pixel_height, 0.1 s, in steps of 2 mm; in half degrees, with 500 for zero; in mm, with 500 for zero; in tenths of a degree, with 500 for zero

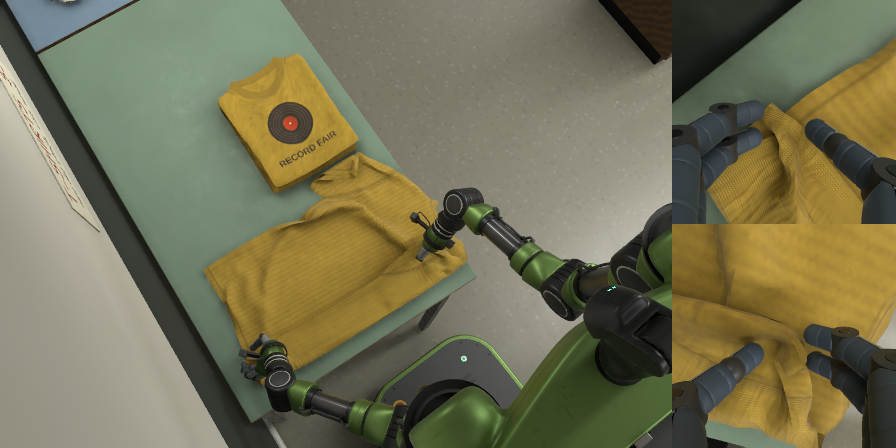R 221 1877 521, -12 99 8, 56 0 83, 30, tips 0 -24 145, 12 23 146, -12 24 147. L -239 1879 223, -52 85 13, 24 0 97, 30, tips 0 24 145, 12 -23 146, -12 -23 147. Base. Camera 2715, -1 96 29, 100 1 0

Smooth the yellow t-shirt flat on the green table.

R427242428t500500500i500500500m500500500 L251356427500500500501t500500500i500500501m500499500 B500500500
